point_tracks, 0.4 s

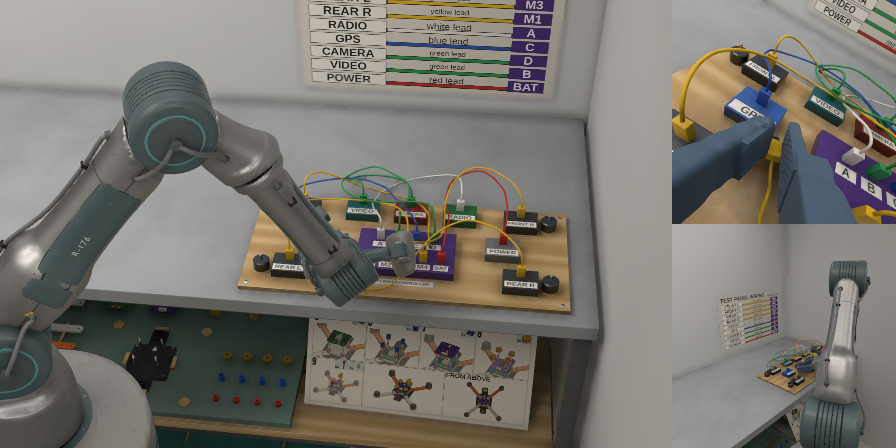R -1 28 1720, -5 -17 98, 98 -18 2, 11. Base. Camera 1964, -3 -76 -65
0: (338.7, 254.1, 1.602)
1: (325.5, 241.3, 1.720)
2: (343.6, 238.0, 1.721)
base: (0.000, 0.000, 0.000)

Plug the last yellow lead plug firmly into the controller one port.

0: (345.1, 215.5, 1.582)
1: (339.9, 230.1, 1.700)
2: (351.8, 228.2, 1.700)
